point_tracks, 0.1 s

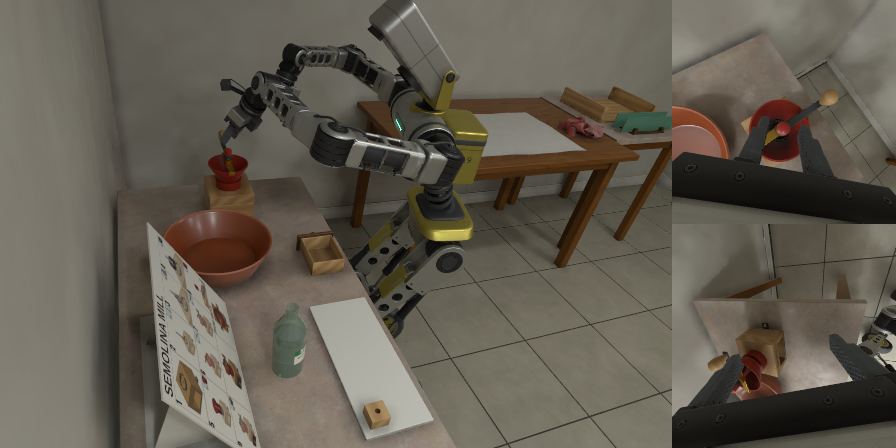R -212 -342 1550, -40 88 27, 75 15 64, 110. L -300 -246 1352, -59 51 63, 41 -48 77, 37. Base. Camera 856, 12 -81 -57
0: (283.1, 81.6, 1.518)
1: (252.0, 111.2, 1.508)
2: (285.9, 122.8, 1.592)
10: (248.7, 107.4, 1.276)
11: (234.3, 132.0, 1.374)
12: (222.5, 139.0, 1.330)
base: (0.000, 0.000, 0.000)

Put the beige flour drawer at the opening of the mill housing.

0: (286.9, 91.1, 1.486)
1: (256.5, 122.8, 1.480)
2: (291.8, 132.7, 1.559)
10: (249.3, 99.6, 1.232)
11: (234.4, 125.6, 1.330)
12: (222.2, 132.6, 1.286)
